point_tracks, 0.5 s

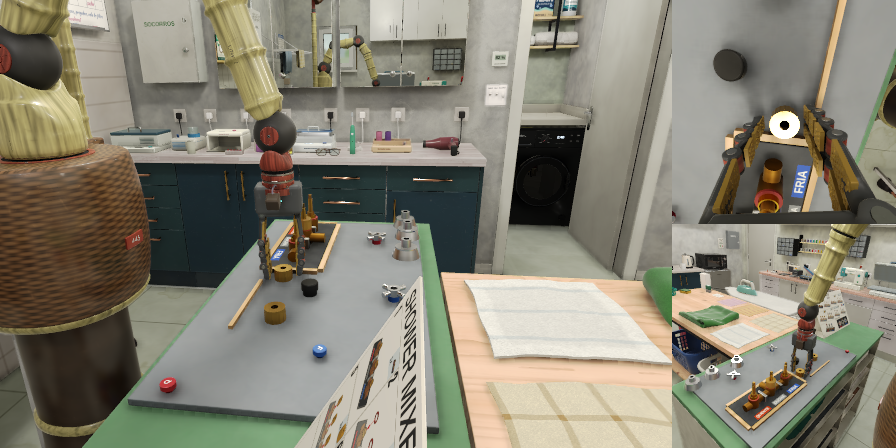R -111 89 921, 2 94 33, -100 3 -3, 53. Base. Camera 1307, -2 -94 -33
0: (279.0, 210.8, 0.881)
1: (299.5, 264.3, 0.922)
2: (265.2, 265.4, 0.920)
base: (0.000, 0.000, 0.000)

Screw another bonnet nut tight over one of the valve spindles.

0: (278.8, 212.4, 0.883)
1: (293.6, 265.9, 0.923)
2: (271.1, 266.7, 0.921)
